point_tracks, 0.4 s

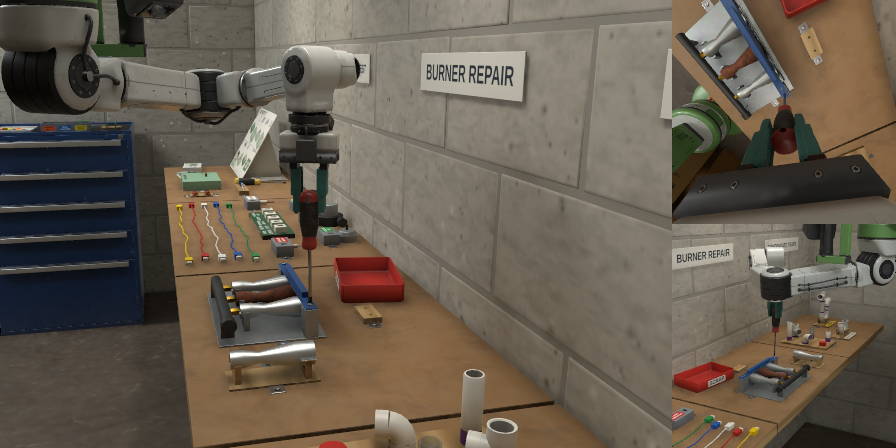R -45 -34 1163, -1 97 23, 99 3 -11, 31. Base. Camera 481, 1 -97 -23
0: (308.6, 132.3, 1.136)
1: (293.9, 202.6, 1.166)
2: (323.5, 203.5, 1.160)
base: (0.000, 0.000, 0.000)

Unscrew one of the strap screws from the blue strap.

0: (308.4, 133.8, 1.134)
1: (304.1, 205.5, 1.154)
2: (312.1, 203.8, 1.169)
